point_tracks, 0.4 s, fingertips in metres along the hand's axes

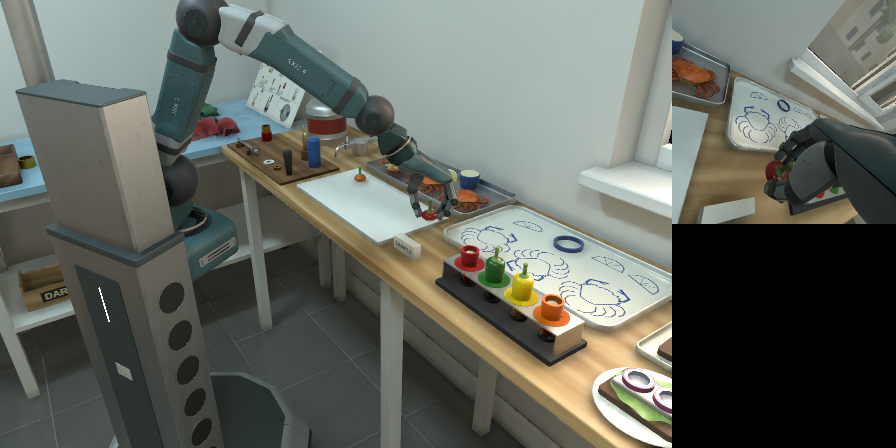R 195 -26 1106, 4 88 47, 99 3 -13, 27, tips 15 25 125, 24 67 125, 6 67 126. Base. Camera 605, -4 -88 -46
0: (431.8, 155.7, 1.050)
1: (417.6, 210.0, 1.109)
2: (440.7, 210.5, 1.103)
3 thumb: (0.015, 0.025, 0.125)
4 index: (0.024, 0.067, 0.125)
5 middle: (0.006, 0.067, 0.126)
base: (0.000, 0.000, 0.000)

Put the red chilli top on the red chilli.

0: (462.5, 168.4, 0.966)
1: (449.3, 226.0, 1.026)
2: (466.8, 227.6, 1.018)
3 thumb: (0.015, 0.030, 0.124)
4 index: (0.024, 0.066, 0.125)
5 middle: (0.006, 0.063, 0.125)
